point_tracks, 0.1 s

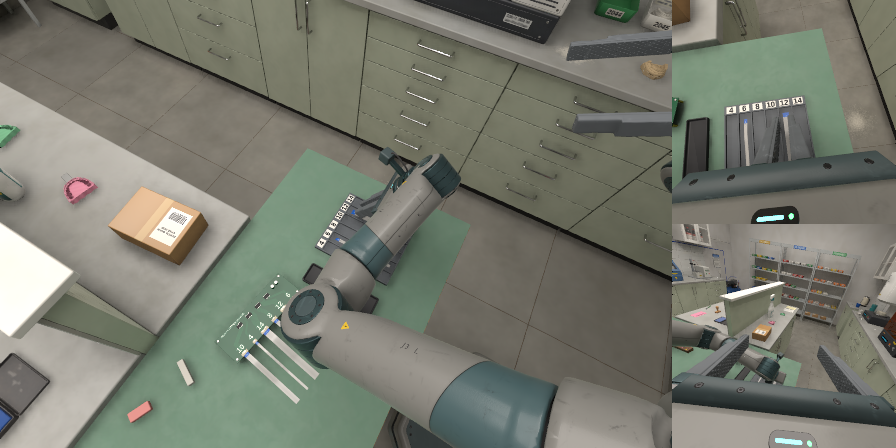R 326 -185 478, -94 -8 34, 23 -86 45, 128. L 68 -37 892, -45 19 87, 49 -76 42, 15. Camera 816, 3 -47 -88
0: (696.2, 78.4, 0.437)
1: (585.0, 125.1, 0.445)
2: (576.9, 47.8, 0.511)
10: (390.9, 195.8, 0.787)
11: (365.7, 202.9, 0.899)
12: (359.2, 213.5, 0.885)

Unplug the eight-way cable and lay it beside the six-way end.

0: (696.4, 78.6, 0.437)
1: (585.2, 125.3, 0.445)
2: (577.1, 47.9, 0.511)
10: (386.7, 206.8, 0.747)
11: (361.3, 212.6, 0.859)
12: (354.2, 223.7, 0.845)
